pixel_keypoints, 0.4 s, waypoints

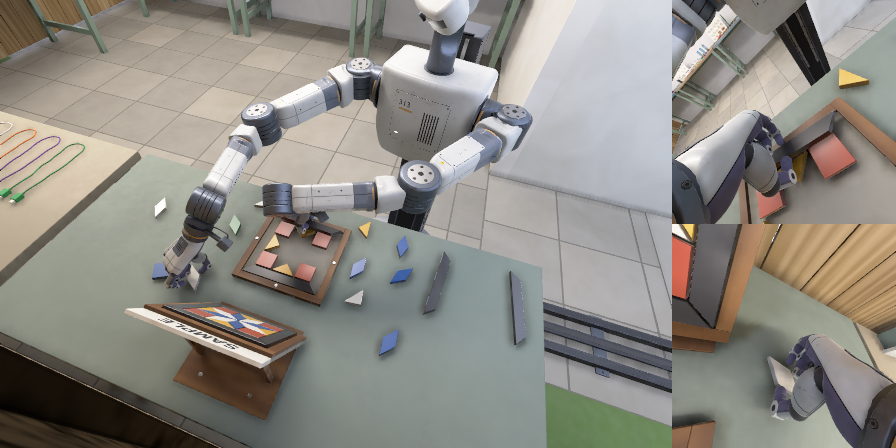R -368 142 877, -3 62 78, -74 52 -43, 22, tips 16 21 106, 17 73 107, 6 44 75, -10 40 66, -21 39 60. L -80 0 974, -3 63 78, -39 71 -58, 10, tips 17 -29 107, 18 -64 109, 6 -45 63, -10 -42 56, -22 -42 51. Base. Camera 786, 3 -63 -78

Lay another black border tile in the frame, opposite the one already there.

R342542499t500500500i500500500m500500500r500500501l500501500 L469453495470501498473493492t500495497i502508496m500500500r500500500l500500500
